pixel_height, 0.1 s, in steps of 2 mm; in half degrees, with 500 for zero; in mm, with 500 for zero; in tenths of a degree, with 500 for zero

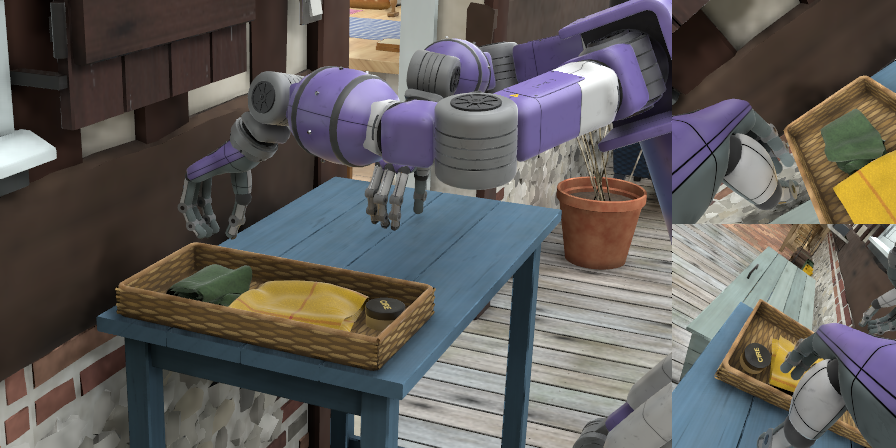R 113 532 1620, 0 100 0, -53 0 -85, 70, tips 15 4 124, 21 89 125, 4 89 125, -13 89 122. L -151 508 1470, 0 100 0, 91 0 -42, 16, tips 15 -32 124, 21 -62 125, 4 -63 125, -12 -63 122. Base. Camera 1450, 0 32 95, 100 -1 0

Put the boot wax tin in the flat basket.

done
